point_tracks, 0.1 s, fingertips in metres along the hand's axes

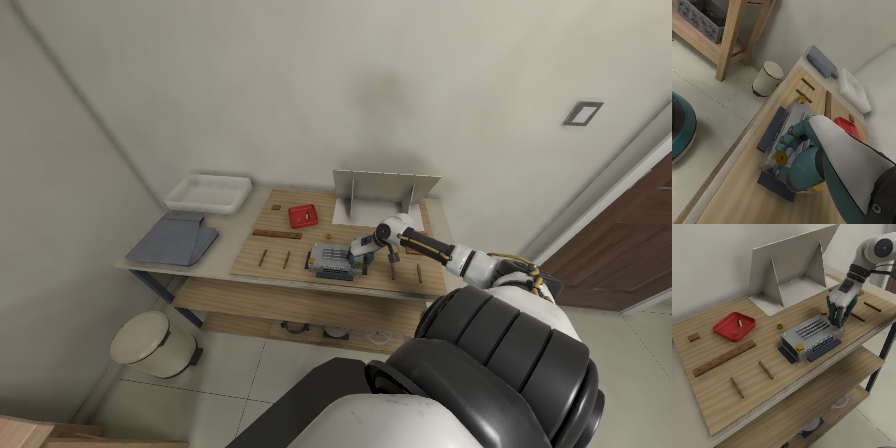R 86 147 808, 1 70 71, -99 -6 8, 15, tips 14 32 124, 23 63 125, 6 62 125, -9 40 61, -21 40 55. Base. Head -39 45. Camera 760, 0 -70 -71
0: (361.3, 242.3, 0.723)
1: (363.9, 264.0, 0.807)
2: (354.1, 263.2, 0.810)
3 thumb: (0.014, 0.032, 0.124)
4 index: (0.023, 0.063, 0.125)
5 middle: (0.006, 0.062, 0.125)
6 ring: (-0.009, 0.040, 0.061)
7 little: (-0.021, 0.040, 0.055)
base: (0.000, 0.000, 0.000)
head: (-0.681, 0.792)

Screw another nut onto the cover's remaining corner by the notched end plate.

0: (361.6, 242.5, 0.722)
1: (361.9, 264.7, 0.805)
2: (356.4, 262.8, 0.811)
3 thumb: (0.018, 0.051, 0.117)
4 index: (0.022, 0.050, 0.121)
5 middle: (0.006, 0.049, 0.120)
6 ring: (-0.010, 0.040, 0.059)
7 little: (-0.021, 0.039, 0.054)
